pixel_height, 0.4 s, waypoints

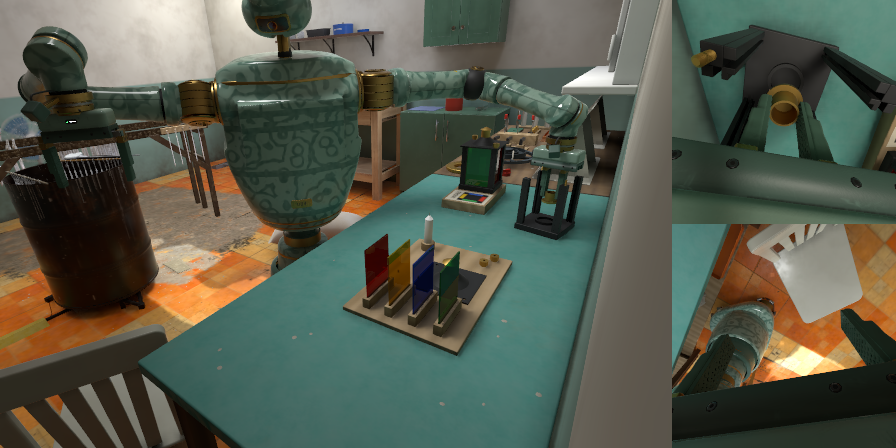R -465 184 687, 0 100 0, -98 0 -17, 110. L 563 373 968, 0 100 0, -64 0 77, 26. Base. Camera 477, -2 41 91, 100 6 0

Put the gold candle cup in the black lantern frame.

R095177293 L550194100500500500474 B500500500
